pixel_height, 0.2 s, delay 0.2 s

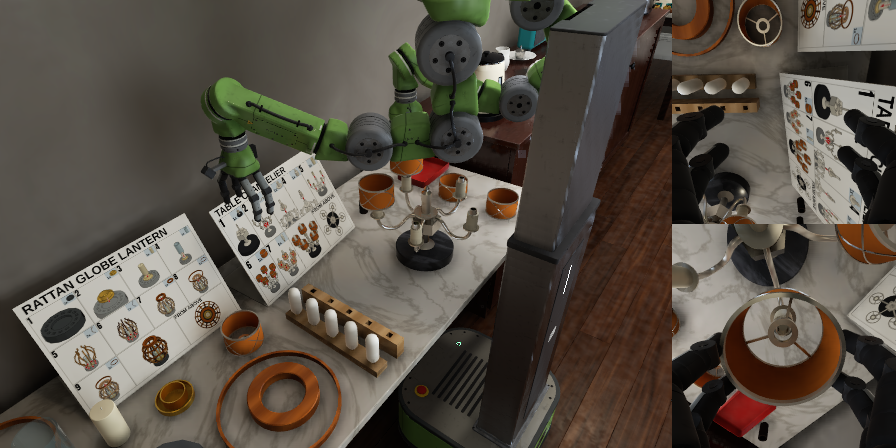R 152 649 1244, 0 100 -5, -100 0 -8, 88, tips 19 -53 147, 18 51 147, -18 44 147, -18 -46 147. L -255 596 929, 0 100 0, -73 0 69, 100, tips 18 58 147, 18 -58 147, -18 -58 147, -18 58 147. Base. Camera 923, -5 58 81, 100 8 0

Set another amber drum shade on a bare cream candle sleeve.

R405155256500500500485t500511500i500484500m501494500r500507500 L247203327500500500501t500500500i500500500m500500500r500500500 B500500500
